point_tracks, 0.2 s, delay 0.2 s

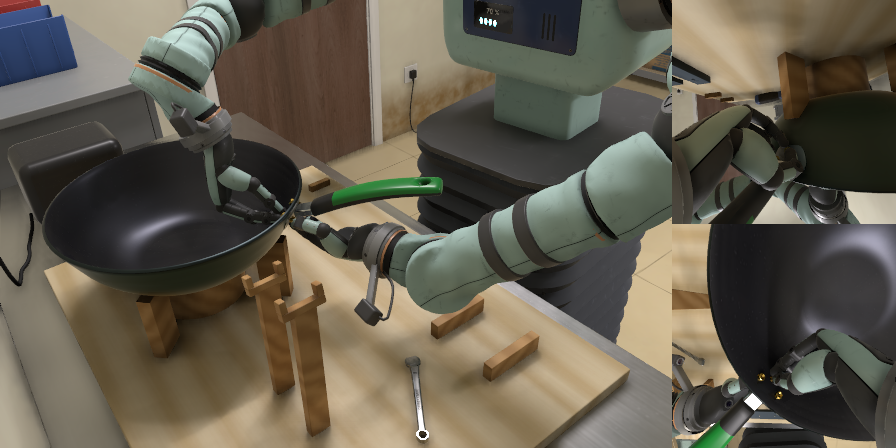R -73 -15 737, 89 45 6, -40 72 57, 0, tips 10 38 103, 18 43 105, 4 44 105. L -57 -8 739, -88 -46 -6, 12 -10 -99, 1, tips 18 -29 90, 16 -48 92, 5 -37 58. Base. Camera 1397, -7 -83 -56
0: (187.2, 167.2, 0.730)
1: (278.3, 205.3, 0.731)
2: (272.7, 217.1, 0.743)
3: (0.010, 0.038, 0.103)
4: (0.018, 0.043, 0.105)
5: (0.004, 0.044, 0.105)
10: (374.3, 261.3, 0.747)
11: (289.4, 215.7, 0.729)
12: (288.7, 217.5, 0.750)
13: (0.018, -0.029, 0.090)
14: (0.016, -0.048, 0.092)
15: (0.005, -0.037, 0.058)
base: (0.000, 0.000, 0.000)

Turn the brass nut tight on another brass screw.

0: (189.4, 168.4, 0.730)
1: (280.4, 206.4, 0.731)
2: (274.9, 218.3, 0.742)
3: (0.013, 0.041, 0.102)
4: (0.017, 0.041, 0.104)
5: (0.004, 0.043, 0.105)
10: (378.6, 253.0, 0.739)
11: (285.6, 222.2, 0.726)
12: (291.3, 211.7, 0.750)
13: (0.017, -0.025, 0.090)
14: (0.014, -0.053, 0.092)
15: (0.005, -0.037, 0.057)
